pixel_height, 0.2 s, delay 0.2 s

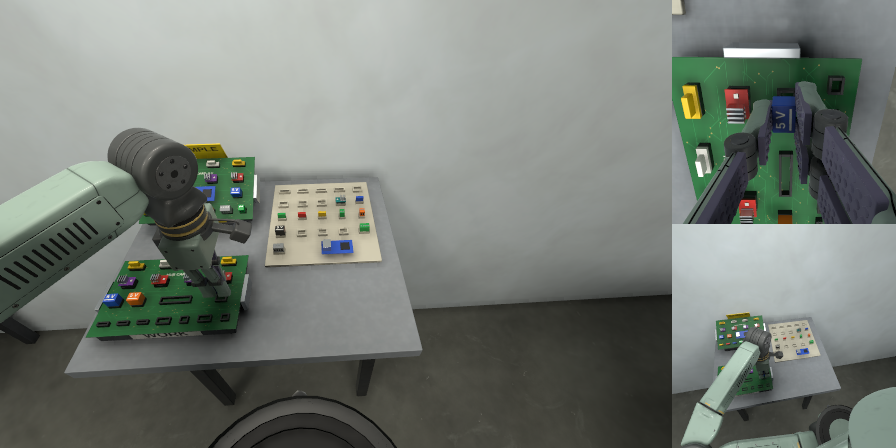R -207 448 291, 0 100 0, 7 0 -100, 15. Base. Camera 529, 0 72 69, 100 0 0

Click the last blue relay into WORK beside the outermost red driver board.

R215285075499500500485 B500500500
